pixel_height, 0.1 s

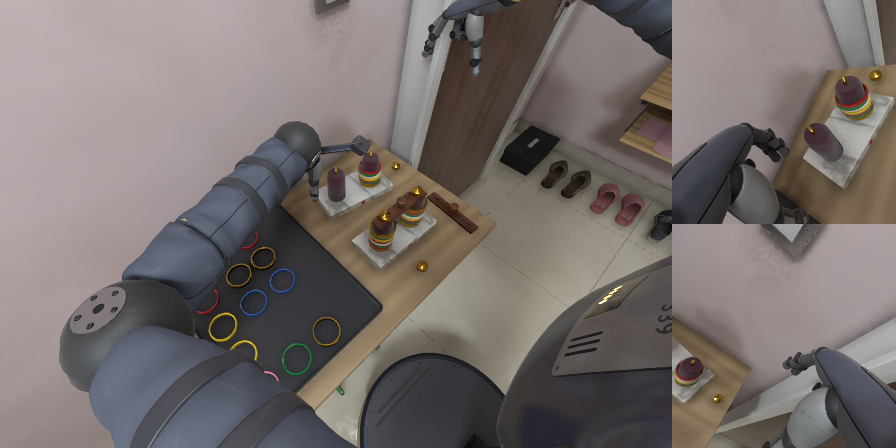R 226 322 630, 0 100 0, -65 0 76, 96, tips 15 -12 123, 24 105 124, 6 106 125, -10 40 66, -22 39 60. L -65 498 464, 0 100 1, 10 1 -99, 64, tips 15 -7 124, 23 -86 126, 6 -86 125, -10 -40 66, -21 -39 60. Base. Camera 645, -3 82 57, 100 3 0

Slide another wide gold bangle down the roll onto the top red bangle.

R450059323500500500500t500500500i500500500m499500500r500500500l501500500 L296199126499500500500t500501500i500500500m500500500r500500500l500500500 B500500500
